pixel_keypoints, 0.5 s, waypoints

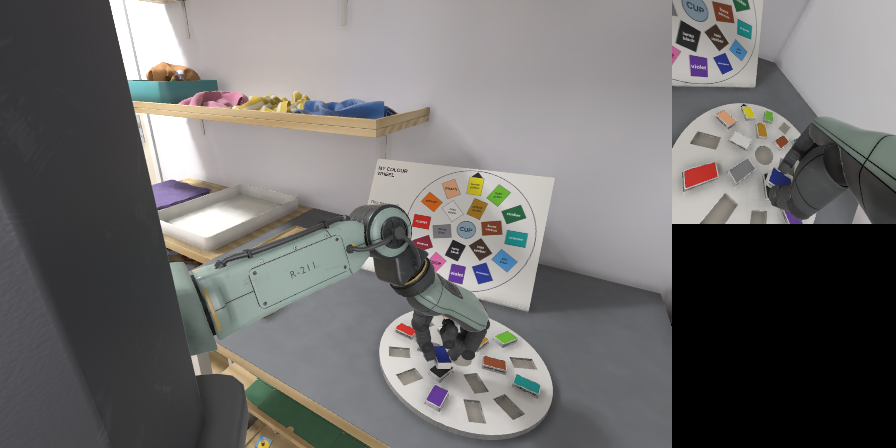R 177 211 572, -1 91 42, 100 1 0, 9, tips 20 36 148, 21 74 150, 9 54 76, -13 52 68. Base. Camera 484, 0 -91 -40

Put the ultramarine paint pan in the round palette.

R654661384633754394647756389t501508498i501493498m500500500r500500500 B500500500
